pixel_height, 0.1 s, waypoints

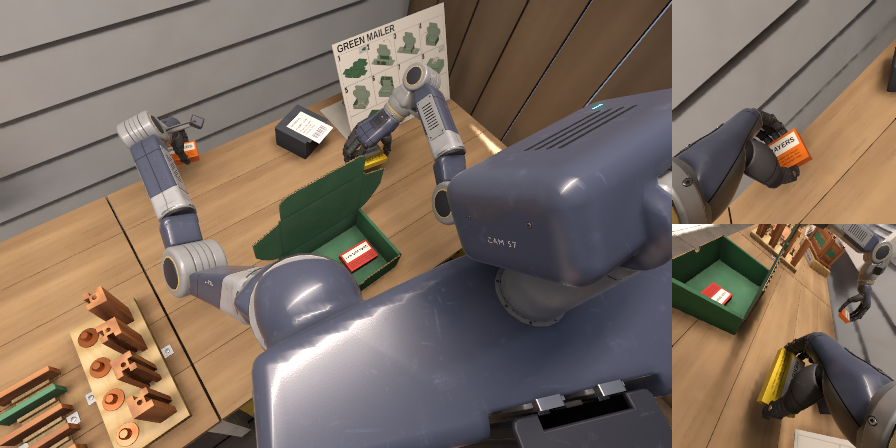R 144 778 664, 0 100 0, -89 0 -45, 92, tips 15 -6 124, 21 102 125, 4 100 126, -13 100 122, -28 98 105. L -340 783 667, 12 99 7, 30 3 -95, 50, tips 15 -16 125, 21 -81 126, 4 -81 126, -13 -80 122, -27 -78 109. Base. Camera 896, 6 86 51, 100 -7 0

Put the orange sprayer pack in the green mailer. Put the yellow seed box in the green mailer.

R368158117500500500486t500516502i500495501m500498500r500496501l500500500 L183148120500500500486t500486498i500508500m500504499r500503500l500500500 B500500500
